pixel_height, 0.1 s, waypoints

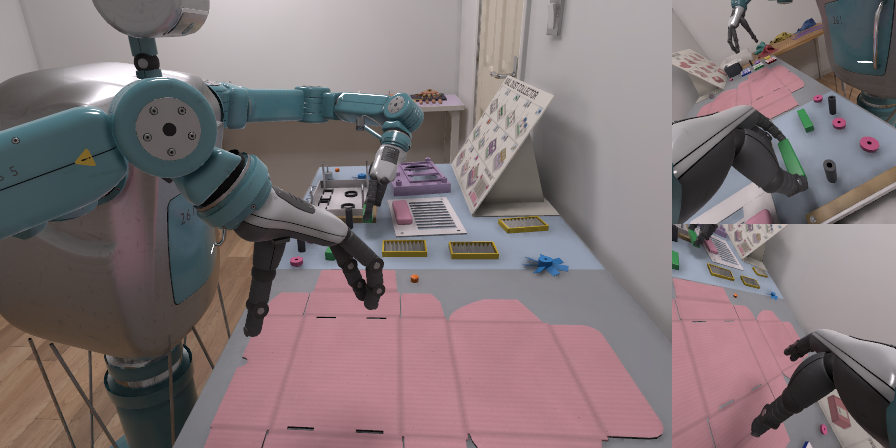R -39 252 389, 0 100 0, 92 0 40, 96, tips 15 -12 123, 21 106 124, 4 106 125. L 47 357 928, -34 94 3, 9 0 100, 40, tips 15 -8 125, 15 -83 125, 6 -44 67. Base. Camera 418, -2 39 92, 100 6 0

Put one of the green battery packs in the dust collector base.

R311306167 L366174131500499499485t501479498i502521497m500500496 B501501499
